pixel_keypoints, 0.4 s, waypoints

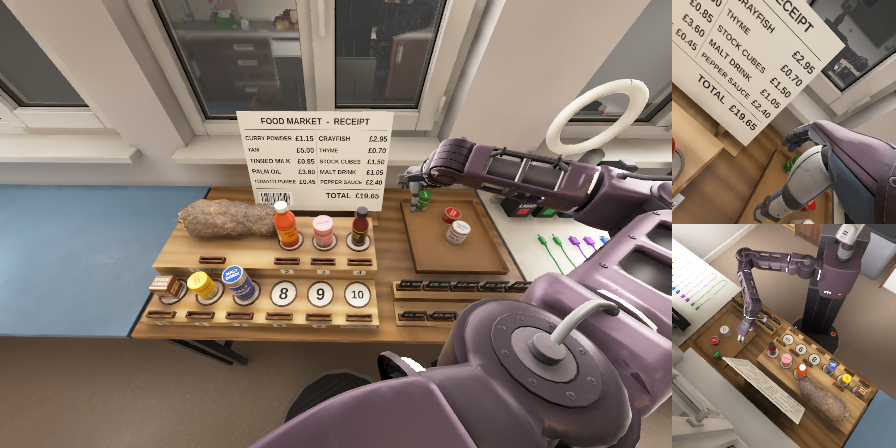R 193 -73 590, 0 63 77, 0 -77 63, 74, tips 13 -4 105, 20 82 105, 6 82 105, -8 34 56, -18 33 50. Base. Head -28 51. Camera 639, 0 -63 -77

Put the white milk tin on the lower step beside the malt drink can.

R639412579617483569620448563t500500500i500501500m500500500r500500499l500500500 B500500500 E500500
